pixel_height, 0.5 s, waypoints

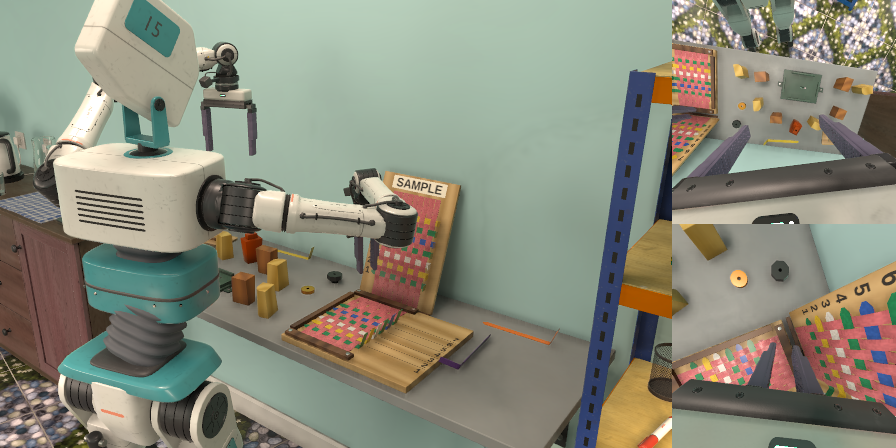R 80 697 1594, 2 98 19, 93 -9 37, 30. L -298 409 1761, 0 100 0, -93 0 38, 128. Base. Camera 816, 0 34 94, 100 1 0

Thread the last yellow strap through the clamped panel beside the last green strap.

R336243119528562519500 L230148407 B500500500
